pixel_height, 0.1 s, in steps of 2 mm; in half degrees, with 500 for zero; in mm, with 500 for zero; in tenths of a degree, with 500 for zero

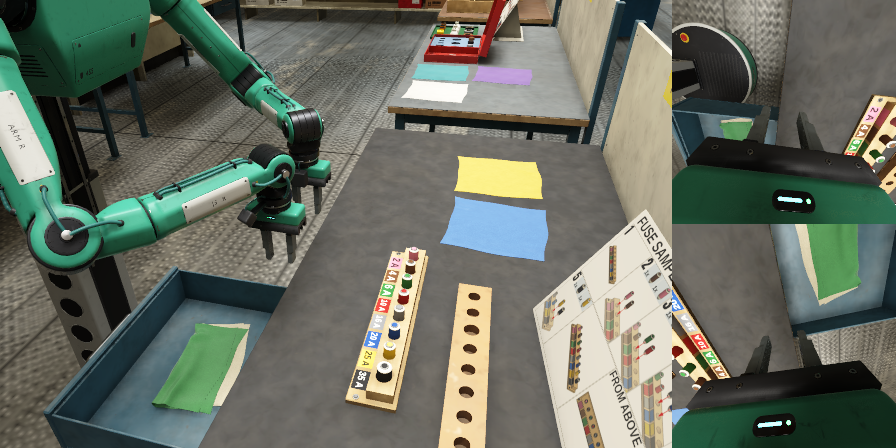R -135 633 875, 0 100 0, -95 0 31, 39. L -86 632 1070, 0 100 0, 95 -1 -32, 40. Base. Camera 1555, -1 54 84, 100 3 0

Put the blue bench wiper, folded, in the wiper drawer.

R280254461 L307206461 B518556493
